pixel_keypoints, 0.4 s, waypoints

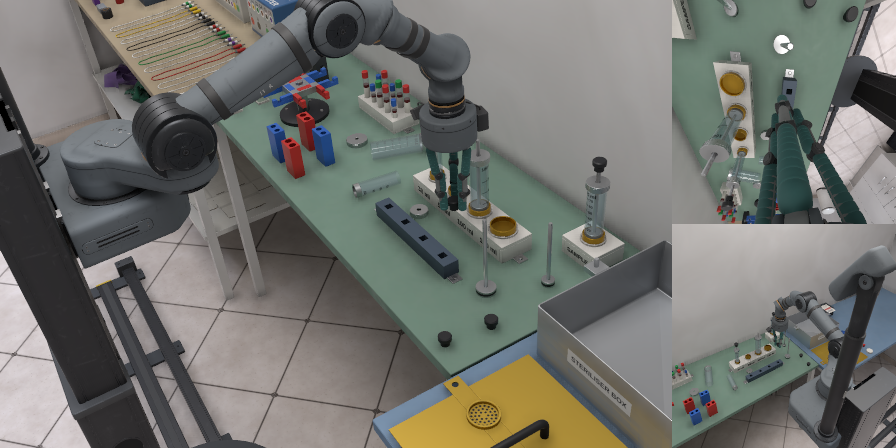R 225 -45 1493, 15 79 60, -24 62 -75, 24. Base. Camera 1069, -13 -79 -60

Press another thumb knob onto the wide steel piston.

R626310508627388502632396514 B500500500
